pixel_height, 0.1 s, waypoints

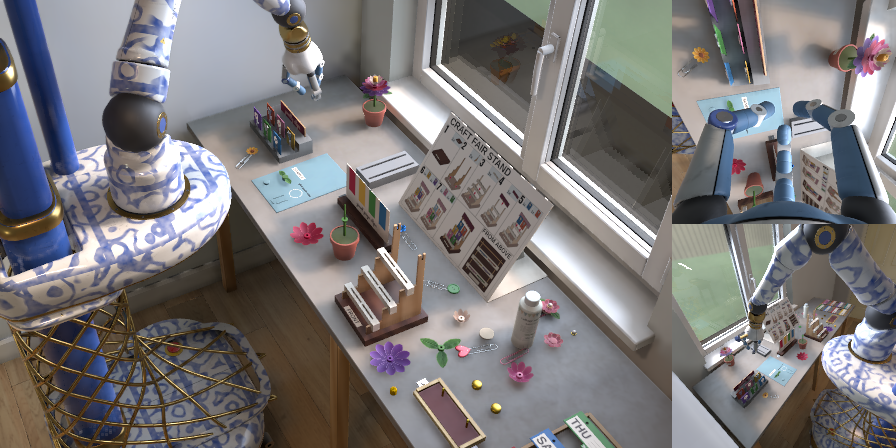R -56 1117 1652, 16 96 24, 98 -14 -10, 26, tips 0 -21 147, 18 10 147, -18 11 147. Base. Camera 1320, 0 69 73, 100 0 0

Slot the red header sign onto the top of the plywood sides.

R297097115469440509501t500501499i500500500m500500500 B501500500
